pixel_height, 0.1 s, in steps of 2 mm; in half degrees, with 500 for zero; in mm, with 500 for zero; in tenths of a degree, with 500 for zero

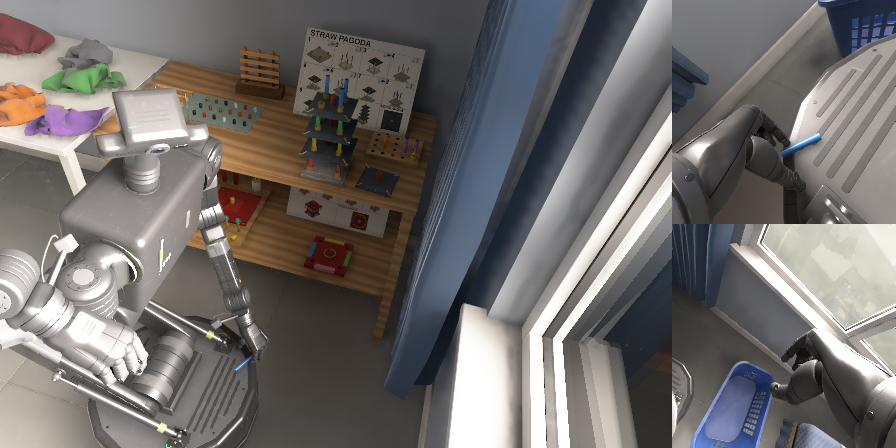R -281 727 396, 0 100 0, 99 0 -16, 23, tips 15 20 125, 15 73 125, 7 44 74, -10 40 66, -22 39 59. L -170 1494 858, -14 98 -11, -76 -3 64, 43, tips 15 8 124, 16 -56 126, 6 -44 74, -10 -40 66, -21 -39 59. Base. Camera 1757, 6 70 71, 100 -8 0

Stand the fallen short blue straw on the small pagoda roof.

R119365515500500500501t500500500i500500500m500500500r500500500l500500500 L248357131500500500497t500498501i500504500m500500500r500500500l500500500 B500500500
